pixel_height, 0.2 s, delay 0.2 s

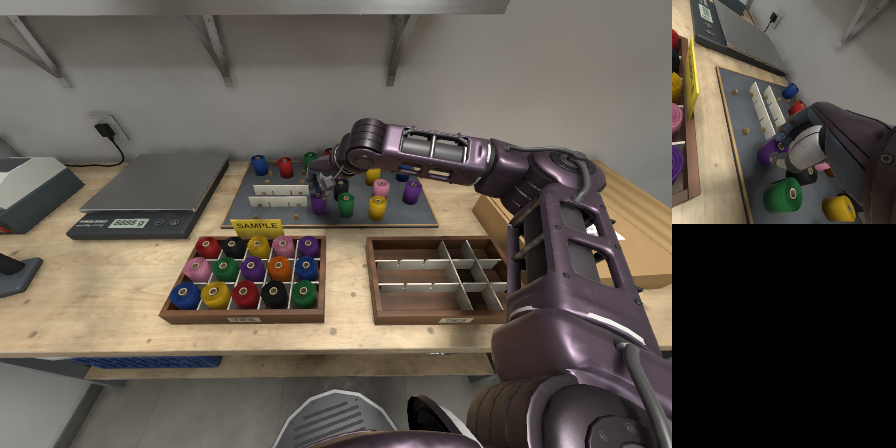R -39 342 422, -9 99 9, -67 -13 73, 15, tips 13 26 105, 20 53 105, 5 53 105, -8 34 56, -18 33 50. Base. Camera 462, 0 73 68, 100 0 0

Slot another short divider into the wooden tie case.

R299179116499536498501i500500501l500500500 B500500500
